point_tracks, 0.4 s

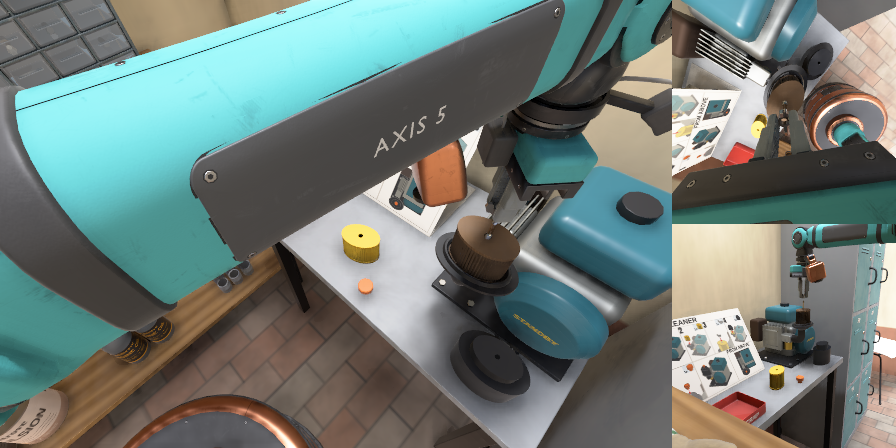R 193 -23 389, 8 59 80, 0 80 -59, 14. Camera 1363, -8 -59 -80
0: (543.8, 116.5, 0.293)
1: (496.4, 192.6, 0.399)
2: (505.2, 215.3, 0.379)

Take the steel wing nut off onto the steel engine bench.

0: (475.2, 45.1, 0.307)
1: (451.2, 139.5, 0.410)
2: (448.8, 153.8, 0.395)
